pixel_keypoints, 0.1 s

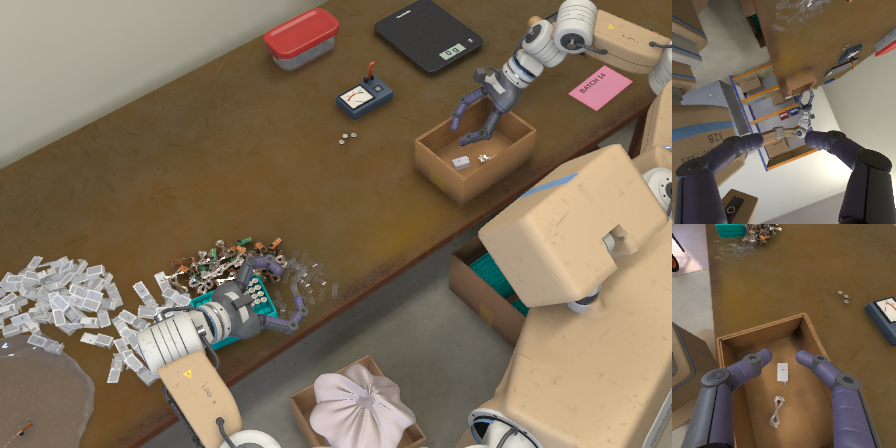R 245 -181 1727, -60 63 49, -29 -74 60, 27, tips 0 -22 146, 0 21 146. L -69 95 1406, 71 -32 62, -56 -79 24, 42, tips 0 30 130, 0 -29 131. Camera 1365, -6 -62 -78

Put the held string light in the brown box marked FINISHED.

R666278484628358484619331486t500500500i500501500 L398629500446564500467611500t500500500i500500500
